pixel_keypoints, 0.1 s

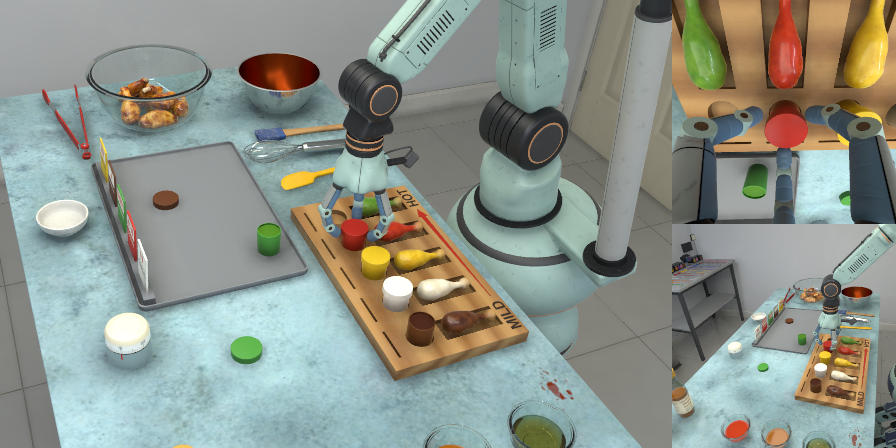R 32 2 1340, -7 81 59, -11 58 -81, 52, tips 0 -34 146, 30 17 146, -30 17 146. Base. Camera 871, 7 -79 -61

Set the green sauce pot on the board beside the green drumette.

R525409500520481501516521498t500499500i500500500m499501501 B500500500
